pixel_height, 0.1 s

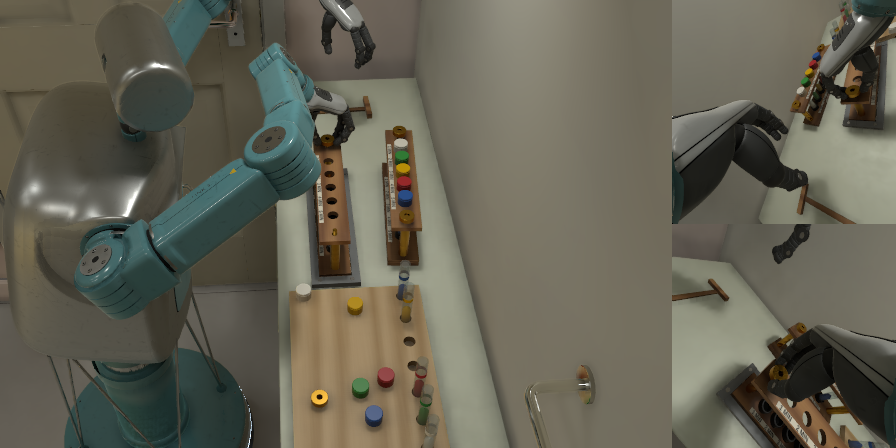R -14 939 1159, -1 100 0, 96 1 28, 21, tips 15 29 124, 22 65 125, 4 64 124. L 21 853 1327, -1 100 0, -81 -1 58, 64, tips 15 -7 124, 21 -86 125, 4 -86 125. Base. Camera 1066, 0 72 70, 100 0 0

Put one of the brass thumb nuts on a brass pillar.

R326138126500500500502t500499500i500501500m500502500 L343054212500500500501t500500500i500500500m500500500 B500500500
